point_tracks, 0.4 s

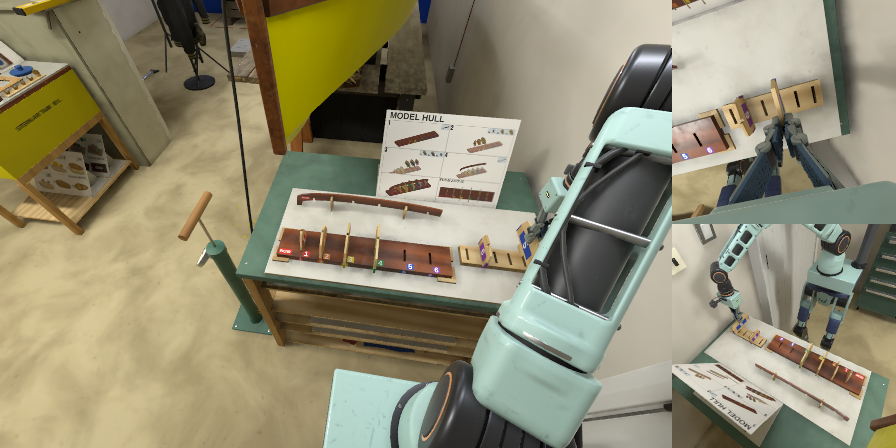R 526 33 767, 1 62 78, 99 11 -10, 5. Base. Head 9 52. Camera 773, 0 -62 -78
0: (560.6, 205.4, 0.673)
1: (528.2, 235.0, 0.768)
2: (538.2, 236.1, 0.766)
base: (0.000, 0.000, 0.000)
head: (0.154, 0.900)

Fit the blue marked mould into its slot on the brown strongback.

0: (527.5, 195.6, 0.655)
1: (499.5, 227.6, 0.750)
2: (507.6, 228.4, 0.748)
head: (0.154, 0.898)
